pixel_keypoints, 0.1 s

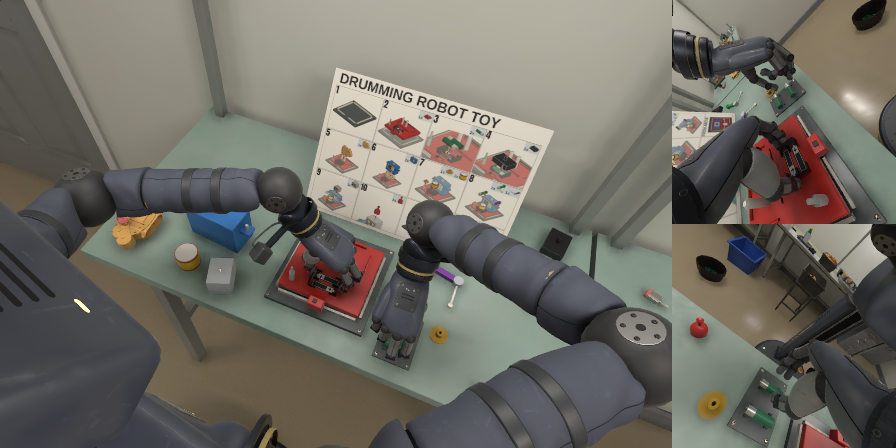R 112 198 780, -5 60 80, -35 74 -57, 26, tips 15 26 124, 24 67 125, 6 67 126, -10 40 66, -22 39 59. L -15 100 852, -8 53 85, -92 -38 14, 51, tips 15 -13 125, 23 -79 125, 6 -79 125, -10 -43 56, -22 -41 51. Base. Camera 1591, 5 -60 -80

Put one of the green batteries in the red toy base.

R576623500567654498560685502t500500500i500500500m500500500r500500500l500500500 L495531505478571502505588503t507441473i497533490m500532487r500500500l501501501 B500500500
